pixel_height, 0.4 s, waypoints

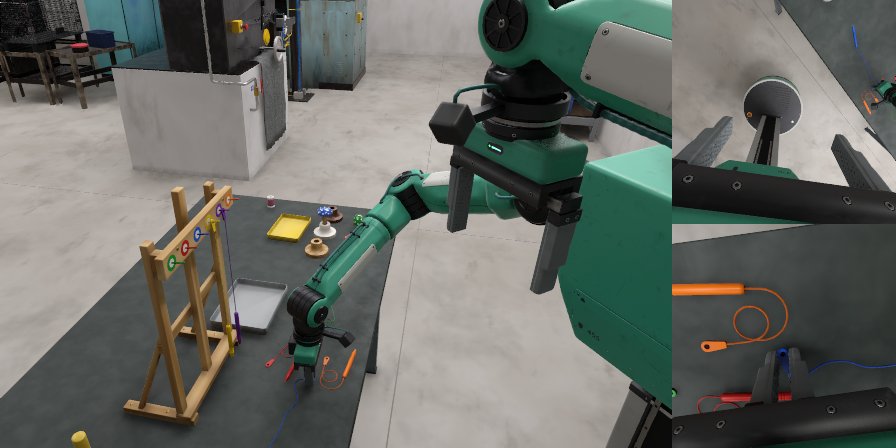R -56 894 841, 0 100 -1, -15 -1 -99, 12. L 159 261 414, 0 100 0, -45 0 89, 110. Camera 914, 0 50 87, 100 -1 0

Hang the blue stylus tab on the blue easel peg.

R283383109498446504488 L496246653500500500500
